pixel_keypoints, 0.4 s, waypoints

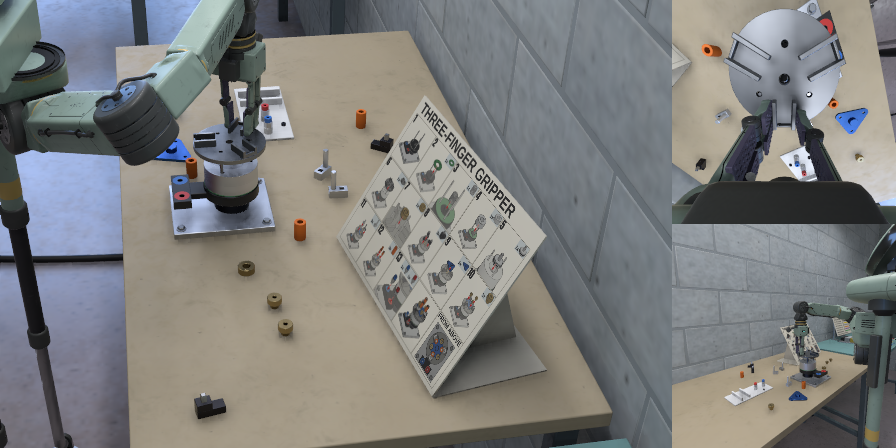R -171 -186 1932, -2 81 58, -94 -22 26, 29. Base. Camera 1139, 3 -81 -58

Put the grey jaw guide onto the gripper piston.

R402269507413361507393355506 B500500500
